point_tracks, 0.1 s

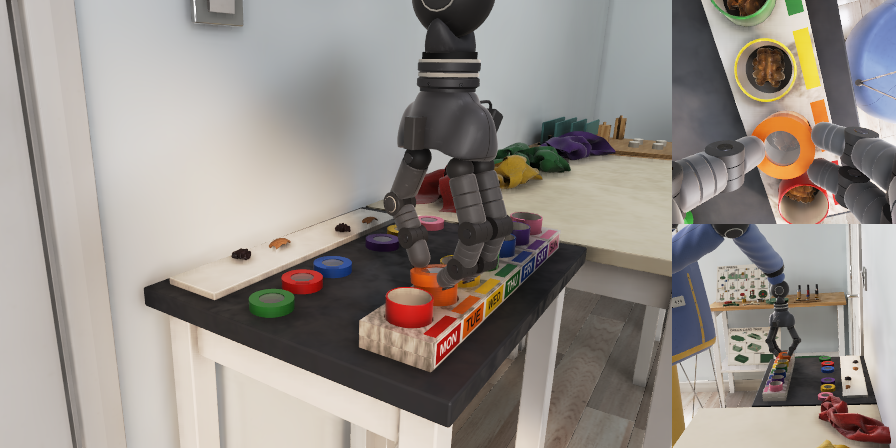R 108 38 589, -1 96 28, 58 23 -78, 33, tips 0 -26 174, 15 30 177, -15 30 177. Camera 274, 1 -96 -28
0: (442.9, 146.2, 0.555)
1: (418.4, 251.2, 0.609)
2: (454.4, 265.4, 0.568)
3: (0.000, -0.026, 0.174)
4: (0.015, 0.030, 0.177)
5: (-0.015, 0.030, 0.177)

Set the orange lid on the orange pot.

0: (442.3, 146.2, 0.555)
1: (413.9, 249.6, 0.615)
2: (459.0, 267.2, 0.563)
3: (0.000, -0.035, 0.176)
4: (0.015, 0.035, 0.178)
5: (-0.015, 0.035, 0.178)
